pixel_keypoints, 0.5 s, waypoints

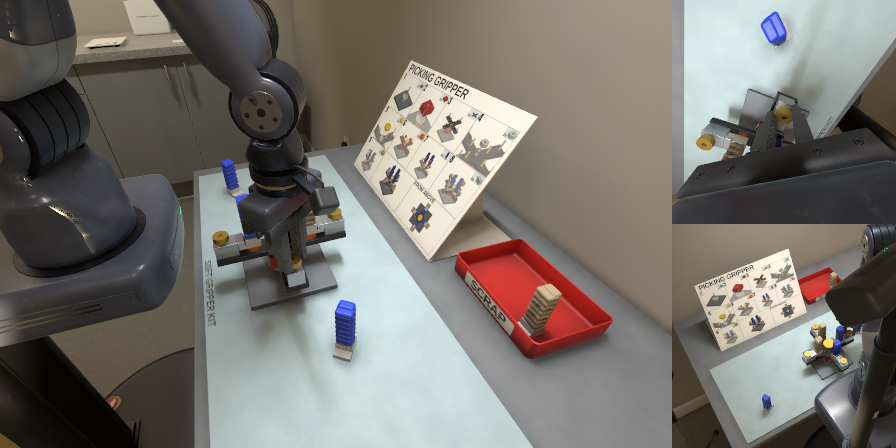R -63 48 498, 3 79 61, -53 53 -66, 24. Base. Camera 466, -3 -80 -61

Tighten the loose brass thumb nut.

R445442499463549470449548531 B500500500
